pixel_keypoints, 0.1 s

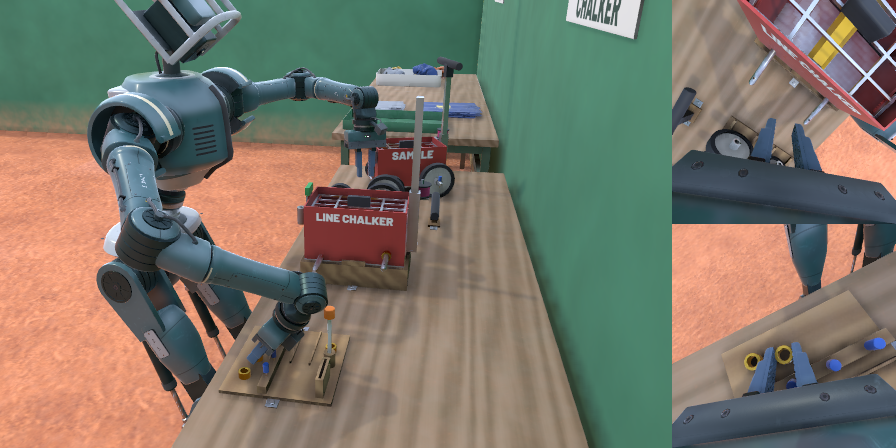R -158 262 1155, -53 65 55, 43 -35 83, 23. L 84 -148 1629, 2 96 29, -97 10 -24, 24. Base. Camera 1459, 0 -92 -38

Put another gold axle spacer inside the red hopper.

R450623491419677501424670484 L528359500 B500500500
